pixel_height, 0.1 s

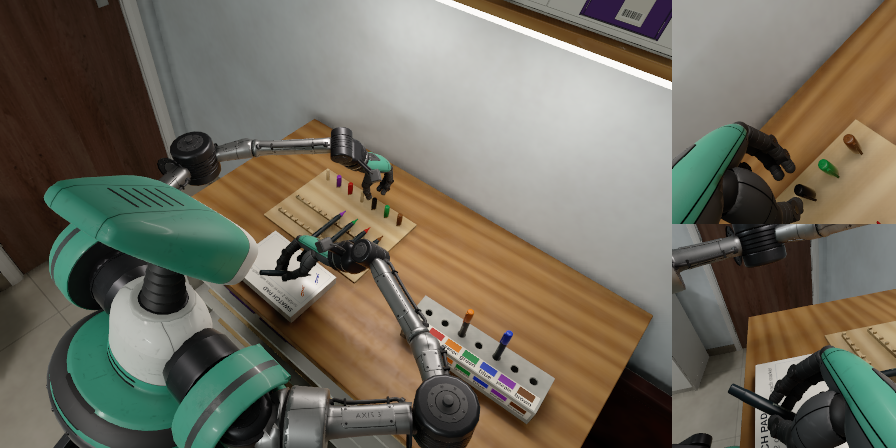R -99 878 635, -67 71 -23, -36 -5 93, 8, tips 15 34 124, 24 57 125, 6 57 125, -10 42 56, -22 41 51. L 116 898 905, 0 100 1, -81 0 -58, 25, tips 15 -27 125, 23 -67 125, 6 -67 125, -10 -40 66, -22 -39 59. Base. Camera 970, 1 75 66, 100 -2 0

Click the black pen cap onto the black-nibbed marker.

R284273081499501501492t501514496i499494498m500493497r500500500l500500500 L374196057500500500499t500500500i500501500m500500499r500500499l500500500 B500500500
